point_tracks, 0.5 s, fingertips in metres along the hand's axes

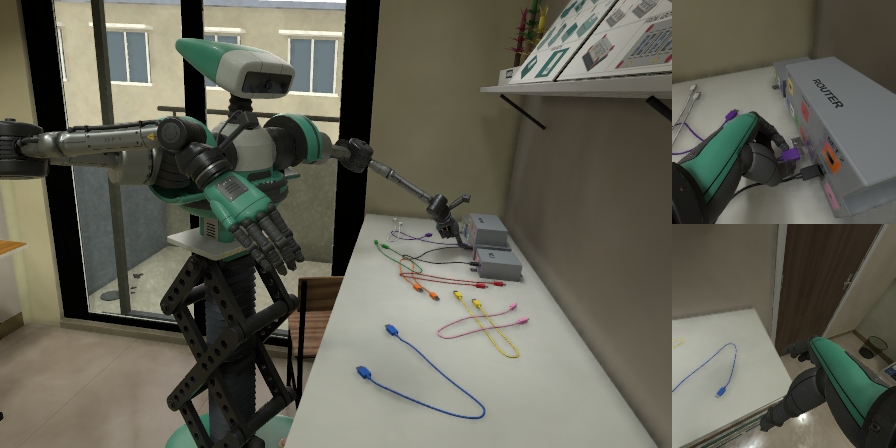R -97 35 717, 32 78 54, 61 27 -75, 96, tips 15 -12 123, 21 106 124, 4 106 125, -13 107 122, -28 104 102. L 467 68 1689, 47 86 19, -11 27 -96, 6, tips 15 -32 124, 15 -62 126, 7 -44 67, -10 -42 60, -22 -41 54. Base. Camera 568, 5 -96 -29
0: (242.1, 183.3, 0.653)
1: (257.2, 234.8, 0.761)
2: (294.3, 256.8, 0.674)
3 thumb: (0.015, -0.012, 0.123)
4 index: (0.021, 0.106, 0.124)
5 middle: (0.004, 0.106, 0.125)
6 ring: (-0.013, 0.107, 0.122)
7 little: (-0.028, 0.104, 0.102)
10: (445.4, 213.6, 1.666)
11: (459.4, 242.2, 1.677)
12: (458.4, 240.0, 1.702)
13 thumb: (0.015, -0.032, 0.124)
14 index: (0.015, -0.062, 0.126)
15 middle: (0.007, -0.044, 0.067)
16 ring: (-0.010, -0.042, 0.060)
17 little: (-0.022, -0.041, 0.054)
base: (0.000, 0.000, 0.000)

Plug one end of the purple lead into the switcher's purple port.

0: (242.3, 183.4, 0.653)
1: (257.3, 234.9, 0.761)
2: (294.4, 256.9, 0.674)
10: (447.9, 213.1, 1.669)
11: (461.7, 241.7, 1.680)
12: (461.2, 240.0, 1.699)
13 thumb: (0.016, -0.036, 0.123)
14 index: (0.016, -0.057, 0.125)
15 middle: (0.007, -0.044, 0.068)
17 little: (-0.021, -0.040, 0.054)
